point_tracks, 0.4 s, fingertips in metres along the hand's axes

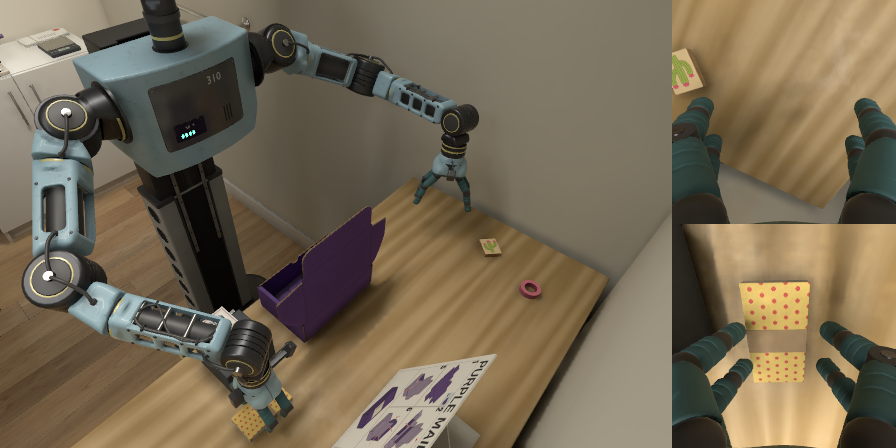R -141 351 820, 0 71 71, 74 48 -48, 60, tips 18 -39 131, 19 37 131, -19 38 132, -19 -37 131. L 283 -64 1127, -5 83 56, -98 -16 16, 112, tips 19 66 131, 19 -66 131, -19 -66 131, -19 66 131. Base. Camera 865, 0 -71 -70
0: (254.2, 376.0, 0.736)
1: (249.2, 390.3, 0.840)
2: (276.3, 418.7, 0.801)
3 thumb: (0.018, -0.039, 0.131)
4 index: (0.019, 0.037, 0.131)
5 middle: (-0.019, 0.038, 0.132)
6 ring: (-0.019, -0.037, 0.131)
10: (450.4, 157.8, 1.060)
11: (416.6, 195.3, 1.138)
12: (466.8, 202.7, 1.117)
13 thumb: (0.019, 0.066, 0.131)
14 index: (0.019, -0.066, 0.131)
15 middle: (-0.019, -0.066, 0.131)
16 ring: (-0.019, 0.066, 0.131)
base: (0.000, 0.000, 0.000)

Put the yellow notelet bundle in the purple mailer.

0: (253.7, 379.1, 0.754)
1: (247.6, 391.4, 0.860)
2: (276.8, 422.1, 0.817)
3 thumb: (0.018, -0.042, 0.131)
4 index: (0.019, 0.042, 0.131)
5 middle: (-0.019, 0.043, 0.132)
6 ring: (-0.019, -0.042, 0.131)
10: (450.5, 157.9, 1.060)
11: (416.7, 195.3, 1.138)
12: (466.9, 202.8, 1.117)
